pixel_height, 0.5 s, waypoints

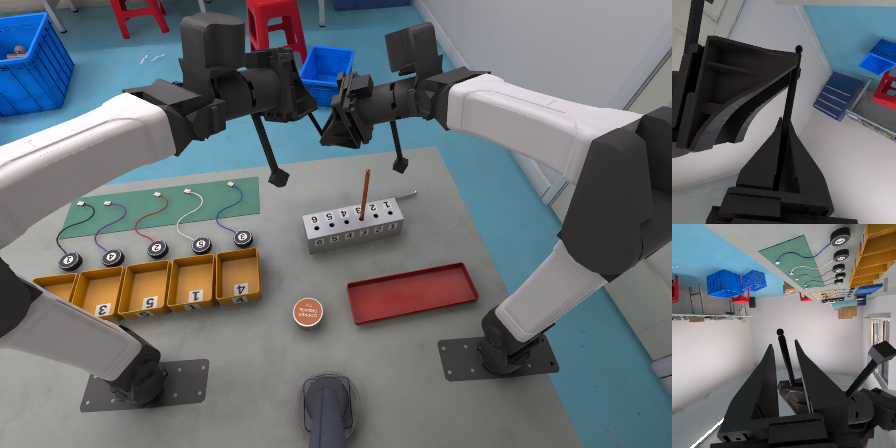R -15 427 502, -90 39 20, -17 12 -98, 26. L -43 370 509, 60 31 74, -80 32 51, 6. Camera 635, 0 81 58, 100 0 0

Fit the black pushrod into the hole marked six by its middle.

R349131226500500500512 L307123245501499511494
